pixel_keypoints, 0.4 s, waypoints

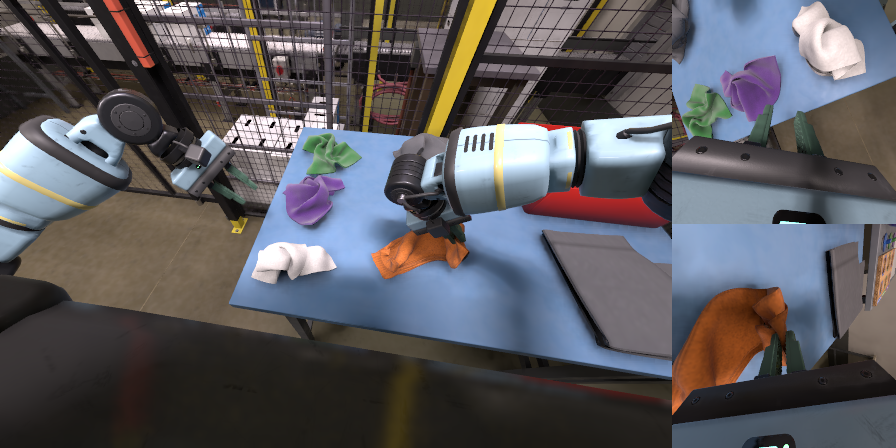R 273 29 506, 70 52 50, 69 -30 -66, 8. L -200 -71 491, 50 43 75, -65 76 0, 31. Base. Head 8 54. Camera 501, 0 -58 -81

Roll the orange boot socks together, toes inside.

R577486521606521508619512498 L355397500 E499500
